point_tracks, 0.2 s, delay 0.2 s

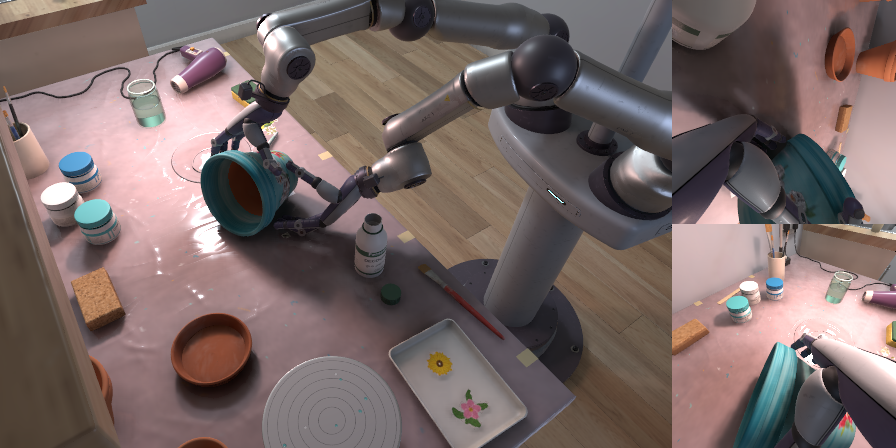R -178 -100 974, 0 96 27, -74 -18 65, 106, tips 16 -40 116, 32 144 114, 6 146 115, -21 146 111. L -98 -56 983, -96 -26 8, 21 -89 -41, 106, tips 17 12 136, 28 -115 137, 5 -116 138, -18 -116 134. Camera 779, 0 -67 -74
0: (242.5, 111.2, 0.942)
1: (266.2, 176.5, 0.934)
2: (226.9, 169.4, 1.015)
3: (0.016, -0.040, 0.116)
4: (0.032, 0.144, 0.114)
5: (0.006, 0.146, 0.115)
6: (-0.021, 0.146, 0.111)
10: (343.6, 210.8, 0.973)
11: (291.7, 166.0, 0.958)
12: (281.1, 223.0, 1.009)
13: (0.017, 0.012, 0.136)
14: (0.028, -0.115, 0.137)
15: (0.005, -0.116, 0.138)
16: (-0.018, -0.116, 0.134)

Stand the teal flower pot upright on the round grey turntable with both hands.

0: (250.3, 118.2, 0.938)
1: (274.1, 183.9, 0.929)
2: (234.0, 176.2, 1.011)
3: (0.016, -0.041, 0.116)
4: (0.032, 0.145, 0.115)
5: (0.005, 0.146, 0.115)
10: (336.4, 203.0, 0.975)
11: (284.5, 158.1, 0.960)
12: (274.3, 215.4, 1.011)
